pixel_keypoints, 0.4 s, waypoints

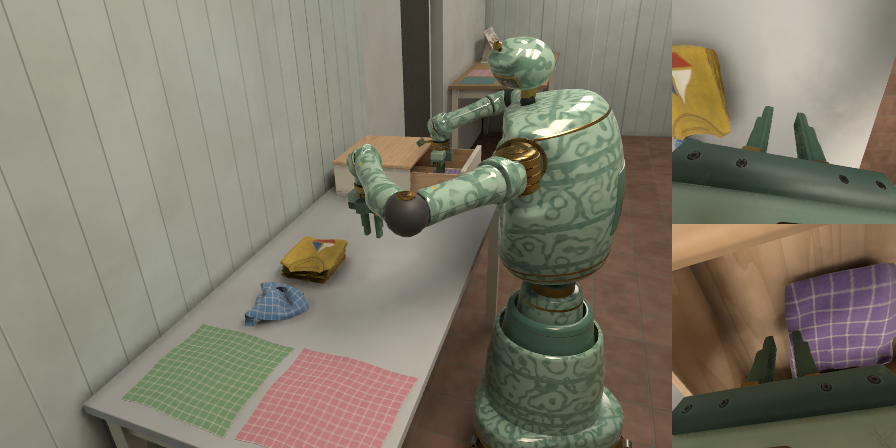R 402 -176 1926, 10 88 46, 43 -45 78, 22. L 103 21 1380, 15 86 49, 79 20 -58, 28. Base. Camera 1558, -9 -90 -43

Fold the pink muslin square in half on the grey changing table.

R596348482595397480596392481 L532452502544512503530506502 B500500500
